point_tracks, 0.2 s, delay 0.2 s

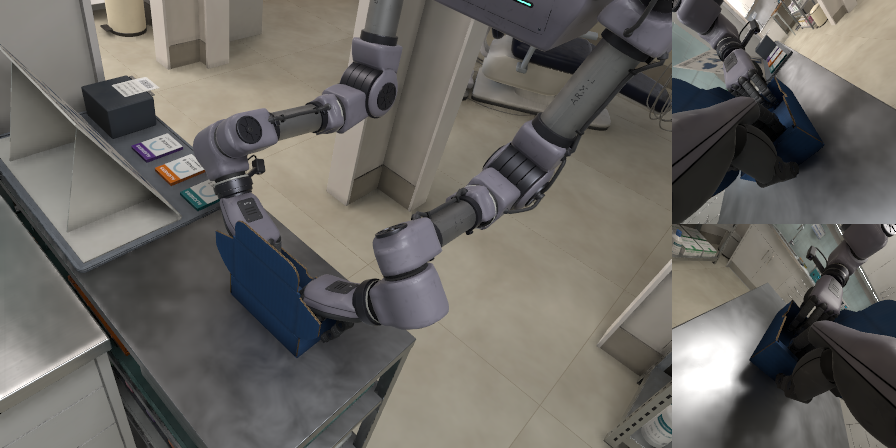R -142 80 877, -18 86 48, 73 44 -53, 3, tips 15 44 121, 22 62 123, 5 63 123, -12 43 56, -28 40 51. L -31 166 810, -36 72 59, 70 63 -34, 27, tips 15 -26 125, 22 -67 125, 5 -67 125, -11 -39 65, -27 -38 59. Base. Camera 697, 15 -72 -68
0: (262.1, 208.9, 0.820)
1: (250.7, 264.9, 0.883)
2: (259.2, 271.4, 0.871)
3: (0.015, 0.044, 0.121)
4: (0.022, 0.062, 0.123)
5: (0.005, 0.063, 0.123)
6: (-0.012, 0.043, 0.056)
7: (-0.028, 0.040, 0.051)
10: (343.7, 276.4, 0.740)
11: (326.1, 334.8, 0.802)
12: (306.5, 314.9, 0.818)
13: (0.015, -0.026, 0.125)
14: (0.022, -0.067, 0.125)
15: (0.005, -0.067, 0.125)
16: (-0.011, -0.039, 0.065)
17: (-0.027, -0.038, 0.059)
base: (0.000, 0.000, 0.000)

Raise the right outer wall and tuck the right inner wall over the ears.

0: (264.9, 215.5, 0.827)
1: (254.8, 270.1, 0.893)
2: (262.0, 275.7, 0.882)
3: (0.015, 0.043, 0.121)
4: (0.022, 0.061, 0.123)
5: (0.005, 0.062, 0.123)
10: (343.9, 277.8, 0.745)
11: (328.4, 335.7, 0.809)
12: (307.1, 314.1, 0.826)
13: (0.016, -0.026, 0.124)
14: (0.023, -0.074, 0.125)
15: (0.005, -0.074, 0.125)
16: (-0.011, -0.040, 0.073)
